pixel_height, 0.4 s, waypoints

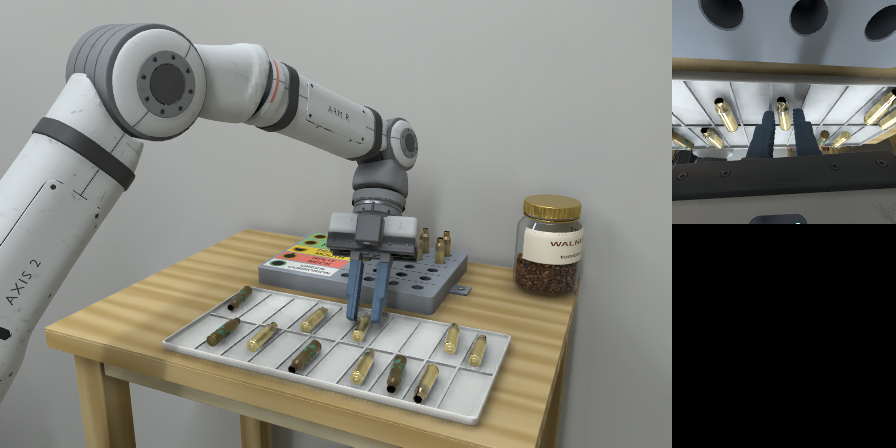R 35 329 711, -14 82 -55, 97 0 -25, 19. Camera 355, 0 29 96, 100 0 0

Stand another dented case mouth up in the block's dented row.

R363312024500500500490
